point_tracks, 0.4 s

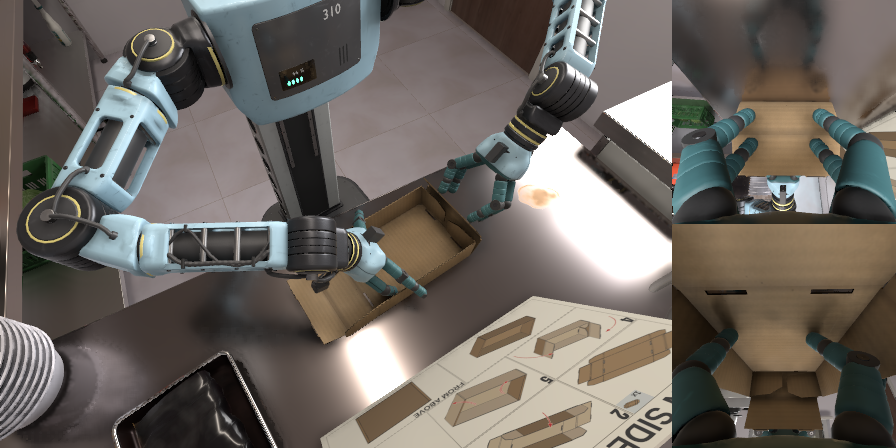R 87 62 641, 54 16 83, -52 -71 47, 68, tips 24 -54 129, 19 31 131, -19 94 114, -19 -92 116. L 234 -42 648, -46 69 56, 52 72 -46, 59, tips 19 38 131, 19 -38 131, -19 -38 131, -19 38 130. Base. Camera 617, -7 -50 -86
0: (349.6, 251.5, 0.542)
1: (397.8, 276.5, 0.620)
2: (369.2, 239.5, 0.662)
3: (0.024, -0.054, 0.129)
4: (0.019, 0.031, 0.131)
5: (-0.019, 0.094, 0.114)
6: (-0.019, -0.092, 0.116)
10: (510.9, 146.7, 0.581)
11: (478.1, 215.3, 0.630)
12: (448.2, 185.6, 0.666)
13: (0.019, 0.038, 0.131)
14: (0.019, -0.038, 0.131)
15: (-0.019, -0.038, 0.131)
16: (-0.019, 0.038, 0.130)
base: (0.000, 0.000, 0.000)

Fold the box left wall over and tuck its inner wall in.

0: (350.8, 257.1, 0.553)
1: (399.3, 282.4, 0.630)
2: (368.6, 242.2, 0.675)
3: (0.026, -0.060, 0.128)
4: (0.019, 0.037, 0.131)
5: (-0.019, 0.090, 0.117)
6: (-0.019, -0.093, 0.114)
10: (511.6, 149.9, 0.581)
11: (478.5, 218.1, 0.630)
12: (448.7, 188.2, 0.666)
16: (-0.019, 0.038, 0.131)
